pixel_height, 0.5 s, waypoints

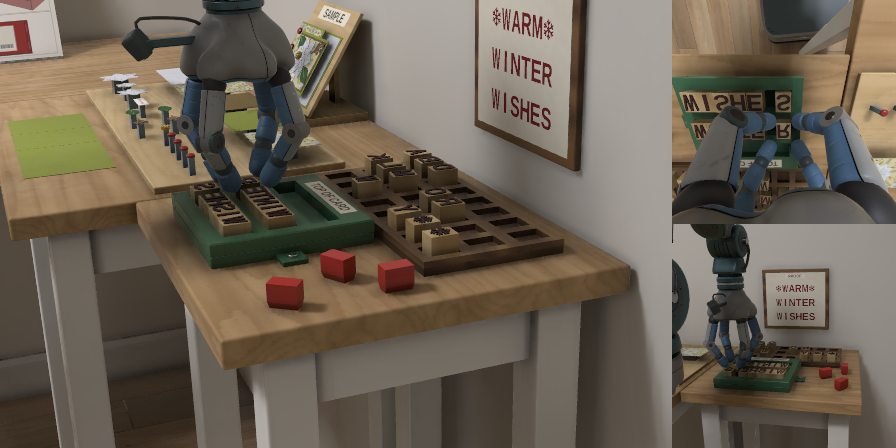R -104 289 1018, 0 100 0, 42 0 91, 36, tips 0 -27 157, 27 0 158, 0 27 157, -28 0 157. Base. Camera 337, -1 33 94, 100 4 0

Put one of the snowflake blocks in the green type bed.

R281155069500500500487t500503500i497500500m500497500r503500500 B500500500
